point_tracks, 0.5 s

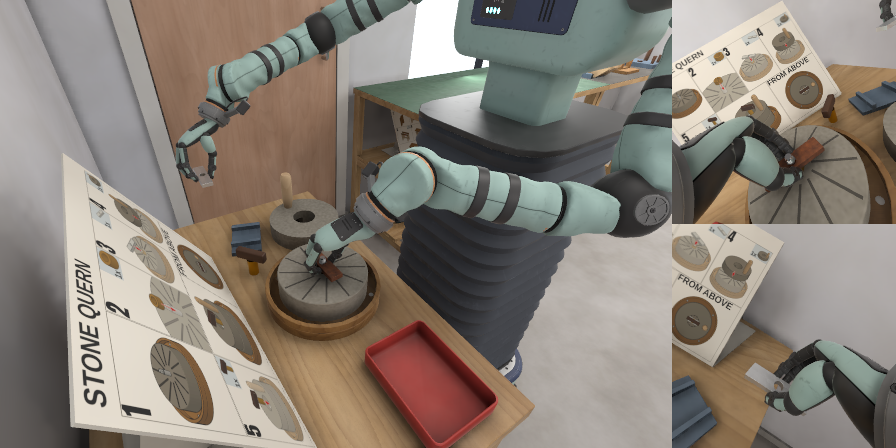R -283 -103 724, 10 95 31, -86 24 -45, 17, tips 13 22 104, 19 52 106, 4 52 105. L -22 63 572, -23 64 73, 84 -25 48, 17, tips 13 -23 104, 18 -53 106, 3 -52 106. Base. Camera 1262, 1 -81 -58
0: (186.8, 114.5, 0.687)
1: (209.2, 172.6, 0.732)
2: (190.9, 175.7, 0.715)
3: (0.013, 0.022, 0.104)
4: (0.019, 0.052, 0.106)
5: (0.004, 0.052, 0.105)
10: (338.7, 213.2, 0.484)
11: (331.3, 257.6, 0.581)
12: (312.1, 264.3, 0.564)
13: (0.013, -0.023, 0.104)
14: (0.018, -0.053, 0.106)
15: (0.003, -0.052, 0.106)
base: (0.000, 0.000, 0.000)

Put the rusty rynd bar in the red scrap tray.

0: (186.9, 114.3, 0.687)
1: (205.7, 173.0, 0.728)
2: (194.7, 174.8, 0.719)
3: (0.015, 0.037, 0.100)
4: (0.018, 0.045, 0.103)
5: (0.004, 0.045, 0.102)
10: (344.4, 196.6, 0.459)
11: (331.8, 247.3, 0.552)
12: (319.8, 251.3, 0.542)
13: (0.014, -0.036, 0.101)
14: (0.017, -0.043, 0.103)
15: (0.003, -0.046, 0.103)
